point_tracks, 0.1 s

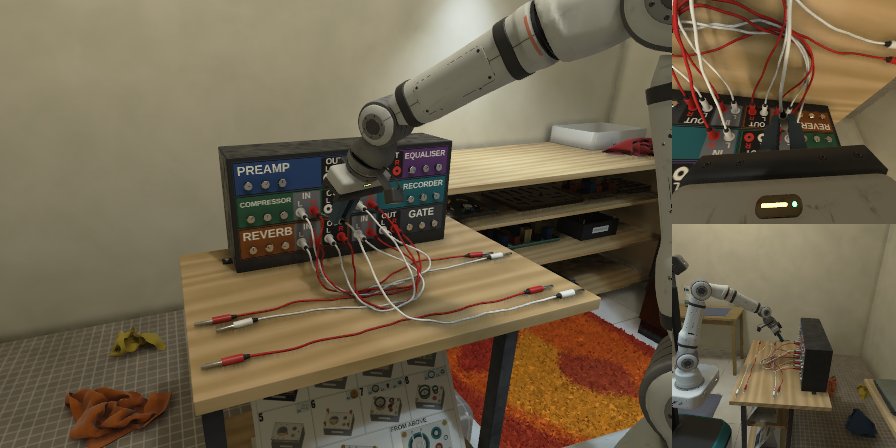R 6 -16 822, -32 65 69, -79 22 -57, 12. Base. Camera 422, -1 -94 -35
0: (361.5, 168.6, 0.739)
1: (344.8, 213.1, 0.831)
2: (331.8, 216.5, 0.813)
base: (0.000, 0.000, 0.000)

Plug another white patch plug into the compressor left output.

0: (354.8, 171.1, 0.777)
1: (343.9, 213.1, 0.871)
2: (335.0, 214.5, 0.863)
